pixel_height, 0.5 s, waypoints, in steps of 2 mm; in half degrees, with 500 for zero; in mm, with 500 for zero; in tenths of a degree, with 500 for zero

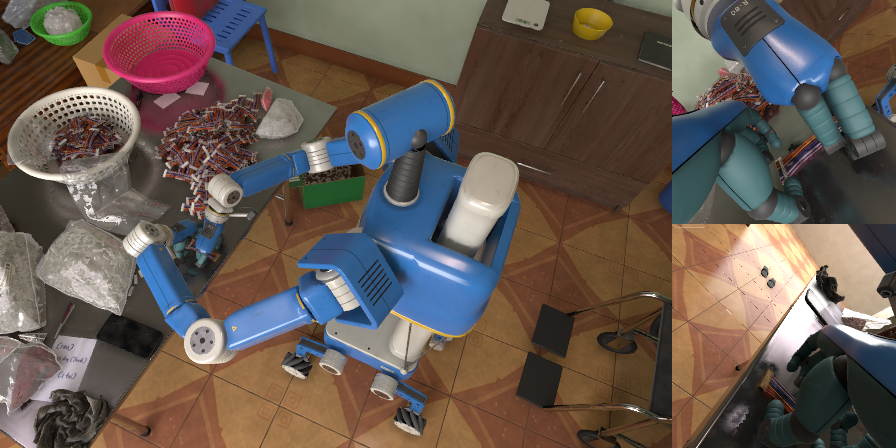R -314 1191 629, -14 99 3, -45 -3 -89, 26, tips 16 19 106, 16 75 107, 6 44 75. L -371 1190 659, 1 100 3, -46 3 -89, 26, tips 16 -18 107, 16 -75 108, 6 -44 74. Base. Camera 1947, 4 85 53, 100 -4 0

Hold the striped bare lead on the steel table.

R211256372500500500501t500500500i500500500m500500500 L193247372500500500501t500500500i500500500m500500500 B500500500
